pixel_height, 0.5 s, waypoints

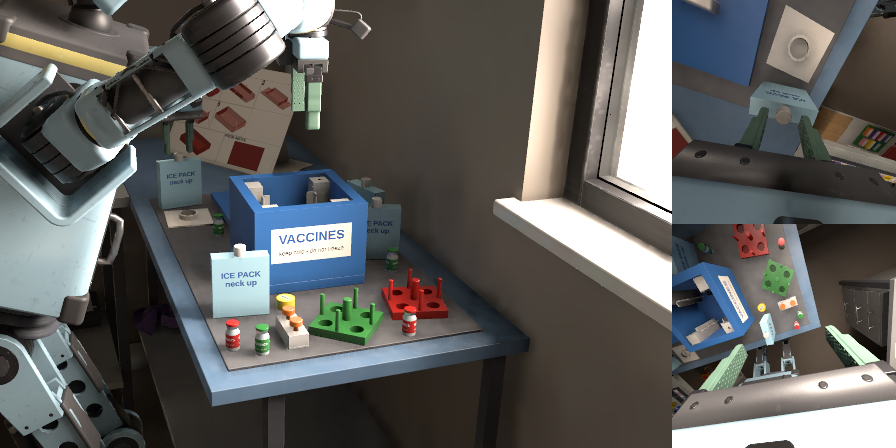R -40 312 1299, 0 100 0, 23 0 -97, 110. L -362 560 1930, 0 100 0, -89 0 -46, 43. Base. Camera 715, 1 36 93, 100 -3 0

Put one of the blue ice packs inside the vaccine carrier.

R304111403 L178153140500500500500
